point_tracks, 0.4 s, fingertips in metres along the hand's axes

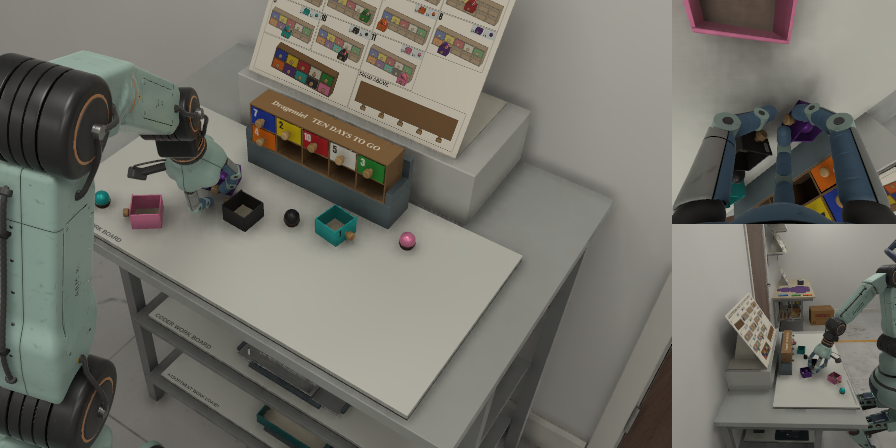R -206 -56 1330, 9 38 92, 28 -90 34, 21, tips 0 -18 147, 16 10 147, -16 9 147. Base. Camera 1732, 3 -71 -70
0: (191.8, 156.3, 1.220)
1: (206.1, 200.3, 1.323)
2: (214.5, 178.1, 1.337)
3 thumb: (0.000, -0.018, 0.147)
4 index: (0.016, 0.010, 0.147)
5 middle: (-0.016, 0.009, 0.147)
base: (0.000, 0.000, 0.000)

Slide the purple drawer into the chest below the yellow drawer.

0: (192.3, 158.0, 1.223)
1: (208.2, 197.4, 1.330)
2: (213.3, 183.8, 1.338)
3 thumb: (0.000, -0.008, 0.146)
4 index: (0.010, 0.006, 0.147)
5 middle: (-0.010, 0.006, 0.147)
